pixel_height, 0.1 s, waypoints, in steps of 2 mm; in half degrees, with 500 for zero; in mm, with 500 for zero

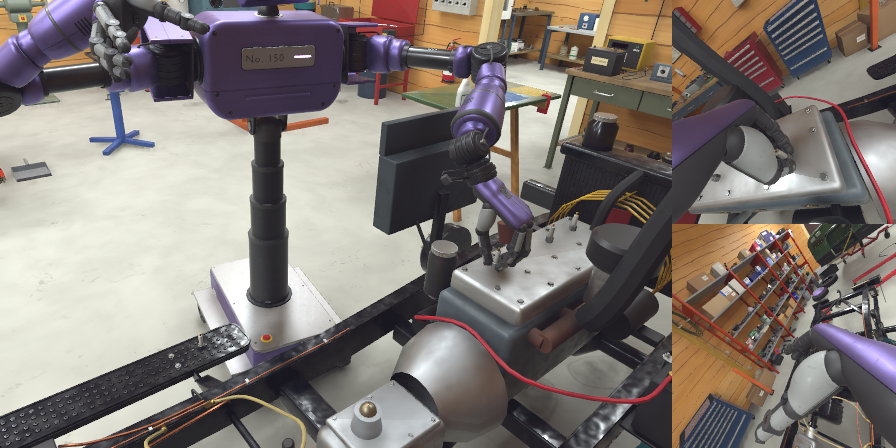R -358 184 1141, 79 27 -54, -59 14 -79, 168, tips 26 -19 216, 37 182 218, 7 183 219, -22 184 213, -49 181 180. L 501 779 1263, -2 100 -2, -83 0 56, 10, tips 26 -62 217, 37 -98 219, 7 -99 219, -22 -94 213, -48 -98 191. Camera 1677, 2 47 88, 100 -5 0

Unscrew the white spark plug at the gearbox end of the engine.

R162037746500500500500t500500500i500500500m500500500r500500500 L496260449503473498490t503480494i499510496m501507497l500499500
